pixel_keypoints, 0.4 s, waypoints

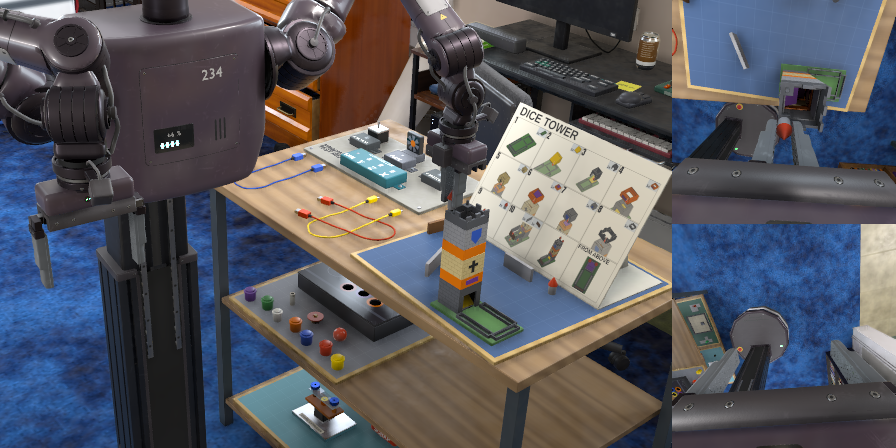R -311 52 1257, -2 88 48, -85 24 -48, 110. L 215 -49 1813, -2 88 48, 61 39 -69, 18. Base. Camera 1861, 2 -88 -48

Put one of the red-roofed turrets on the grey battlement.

R249434500306540500209579500 L618375502619468503607459501 B500500500
